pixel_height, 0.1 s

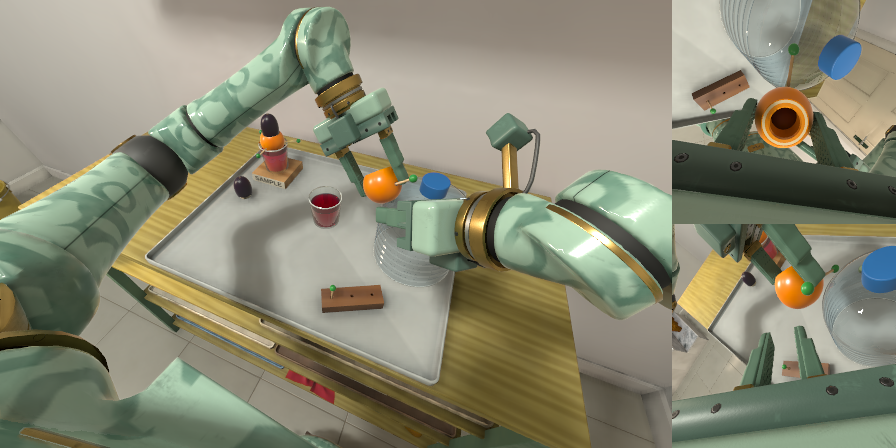R 78 257 250, -44 58 68, 90 27 35, 24. L 71 271 335, 47 79 -40, 76 -59 -27, 59. Base. Head 26 48. Camera 491, 0 74 67, 100 0 0

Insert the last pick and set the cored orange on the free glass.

R375235199484498489500 L380181220480468516498 B500500500
